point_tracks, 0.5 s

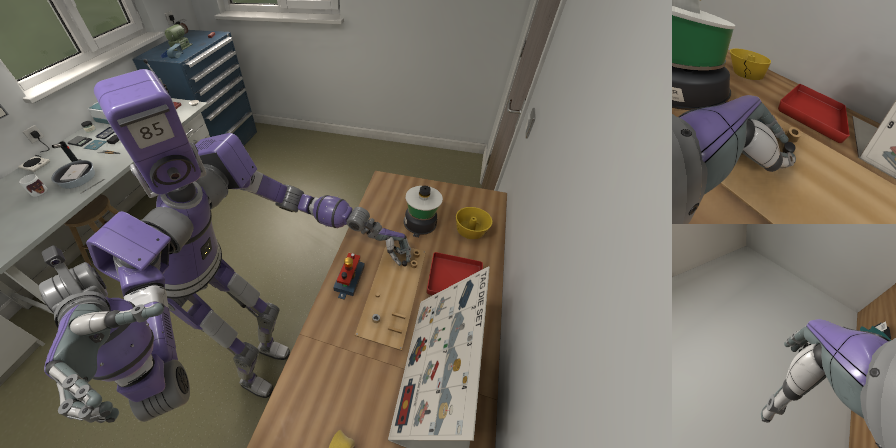R -250 153 406, 96 -6 -26, -16 67 -73, 96, tips 15 -12 123, 21 106 124, 4 106 125, -13 107 122. L 245 131 1232, 33 94 -6, -92 31 -21, 10, tips 15 -29 124, 15 -63 126, 6 -44 74, -10 -40 66. Base. Camera 1009, -7 -69 -72
0: (51.8, 347.0, 0.437)
1: (152.9, 309.6, 0.448)
2: (93.5, 401.7, 0.364)
3: (0.015, -0.012, 0.123)
4: (0.021, 0.106, 0.124)
5: (0.004, 0.106, 0.125)
6: (-0.013, 0.107, 0.122)
10: (391.2, 228.0, 1.238)
11: (398.9, 260.5, 1.228)
12: (406.1, 257.7, 1.235)
13: (0.015, -0.029, 0.124)
14: (0.015, -0.063, 0.126)
15: (0.006, -0.044, 0.074)
16: (-0.010, -0.040, 0.066)
base: (0.000, 0.000, 0.000)

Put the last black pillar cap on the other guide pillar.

10: (391.2, 228.0, 1.238)
11: (400.1, 260.0, 1.229)
12: (404.9, 258.1, 1.234)
13: (0.015, -0.037, 0.123)
14: (0.017, -0.051, 0.124)
15: (0.006, -0.044, 0.071)
16: (-0.010, -0.040, 0.063)
